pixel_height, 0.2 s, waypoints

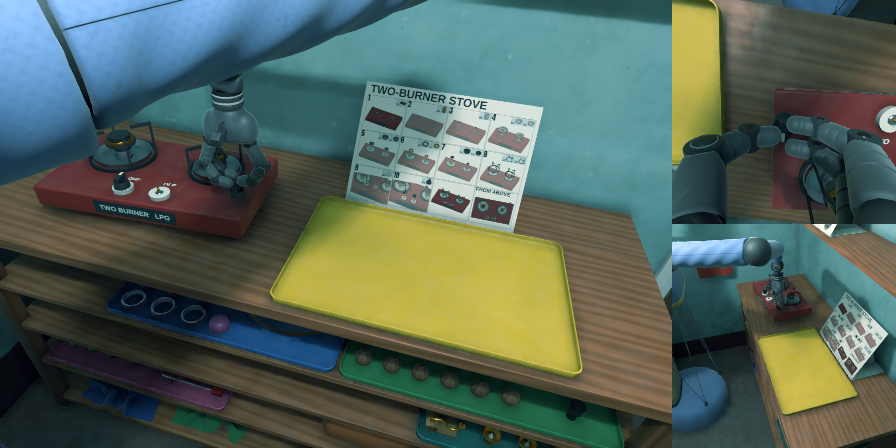R -188 542 823, 0 100 -1, -98 0 21, 4, tips 0 -15 159, 15 12 160, -15 12 160. Base. Camera 677, 3 61 79, 100 -5 0

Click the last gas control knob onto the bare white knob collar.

R188171140502502501496t500509493i500492495m500492496 B500500500
